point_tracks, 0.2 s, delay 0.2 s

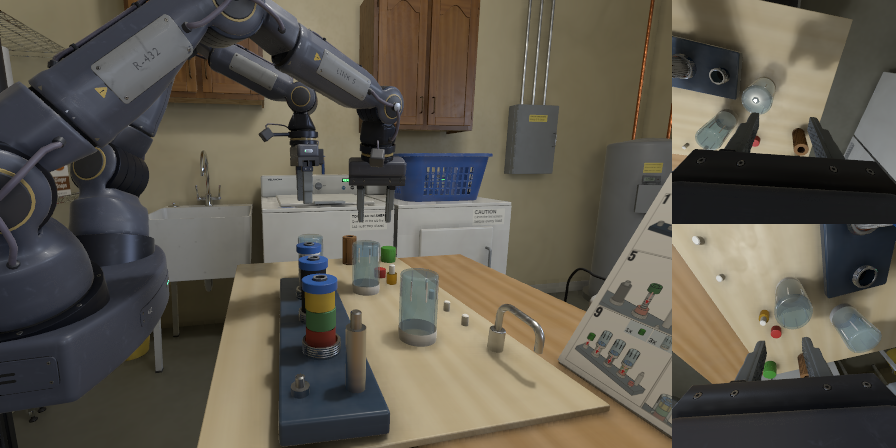R 82 -17 743, 0 92 40, -100 -1 2, 46. L -75 -64 837, 1 99 17, -28 -16 94, 63. Base. Camera 280, 0 -99 -17
0: (376.0, 158.8, 0.696)
1: (388.9, 214.9, 0.743)
2: (357.9, 214.7, 0.744)
10: (302.4, 144.8, 0.816)
11: (300.2, 194.7, 0.876)
12: (307.2, 197.8, 0.798)
base: (0.000, 0.000, 0.000)

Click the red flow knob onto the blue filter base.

0: (382.7, 193.7, 0.777)
1: (394.0, 240.7, 0.831)
2: (366.2, 240.6, 0.833)
10: (302.5, 144.9, 0.816)
11: (300.3, 194.8, 0.876)
12: (307.2, 198.0, 0.798)
